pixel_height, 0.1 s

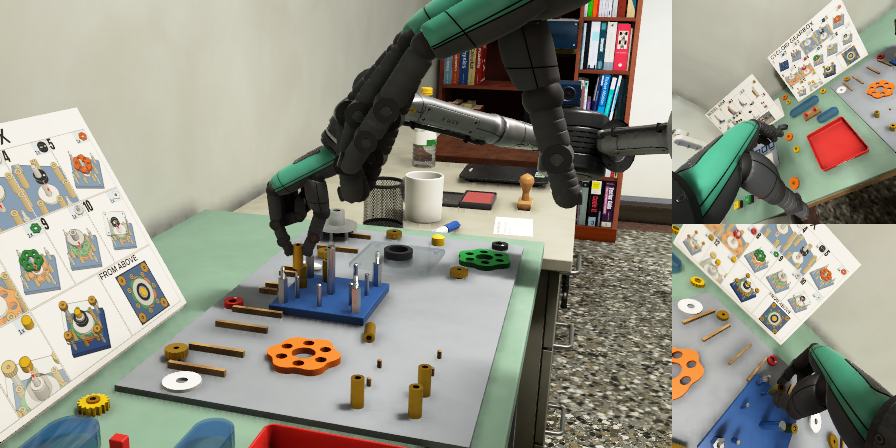R -49 313 962, 0 100 0, -99 1 15, 2, tips 15 34 124, 16 56 126, 6 45 63, -10 42 56, -22 42 51. L 74 102 435, 0 100 0, 98 0 -22, 96, tips 15 12 123, 21 -106 124, 4 -106 125, -13 -107 122, -28 -104 102. Base. Camera 408, 0 28 96, 100 -1 0

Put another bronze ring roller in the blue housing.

R296247092500500500498t503516495i503483494m500500500r500500500l501499500 L461180307 B500500500
